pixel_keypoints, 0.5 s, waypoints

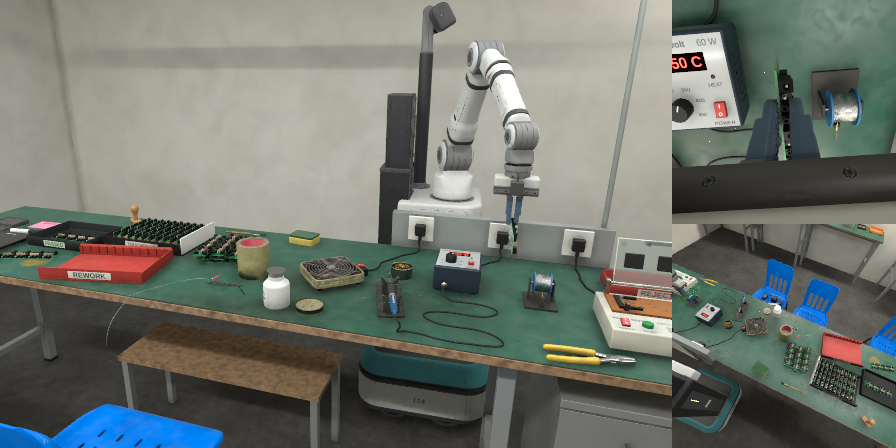R 475 -10 1297, 0 96 29, 96 9 -28, 8. Base. Camera 569, 0 -95 -30

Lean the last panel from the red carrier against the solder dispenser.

R679427500669492499677493501 B507500500
